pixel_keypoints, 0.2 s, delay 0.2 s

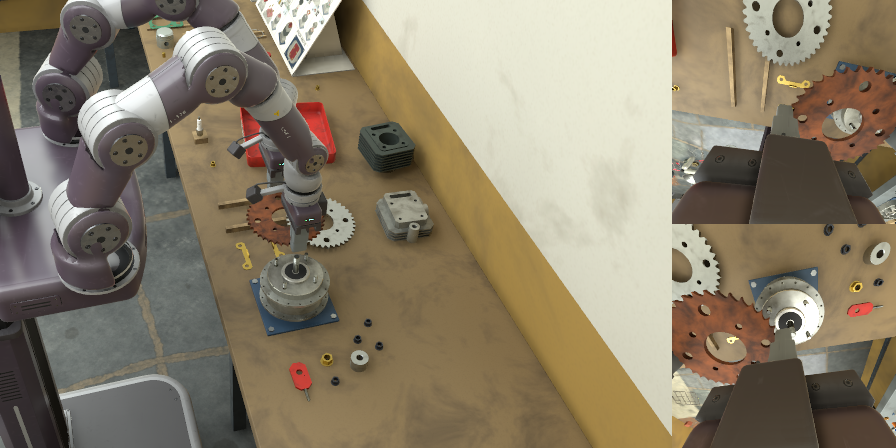R -72 39 1462, -8 73 68, 33 66 -67, 0. L -128 -75 1573, -9 70 71, 32 70 -64, 0. Base. Camera 1199, 9 -72 -69

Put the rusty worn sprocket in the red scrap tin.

R465456500460519502463530502 L441378497441450496439442496 B508615500
